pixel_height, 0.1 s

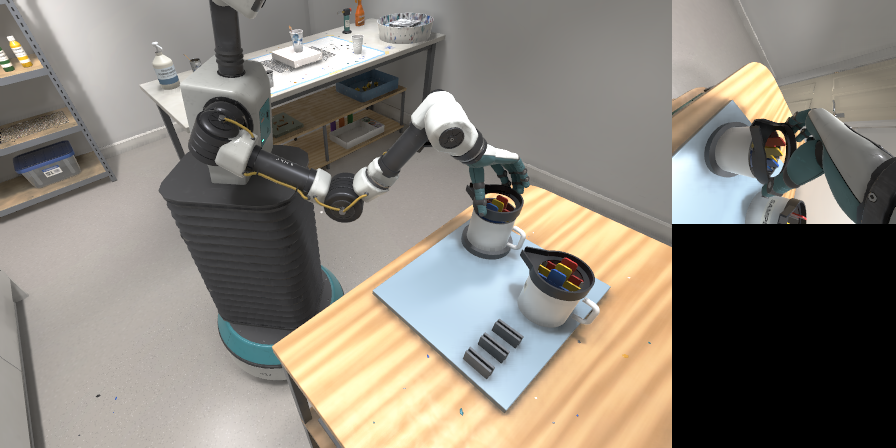R 318 499 599, 32 87 -38, 76 0 65, 92, tips 15 -9 124, 22 98 125, 4 98 125, -12 89 122, -28 90 109. Base. Camera 647, -4 68 73, 100 6 0

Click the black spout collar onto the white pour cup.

R496199145500500500485t501558497i499463498m501479499r500494500
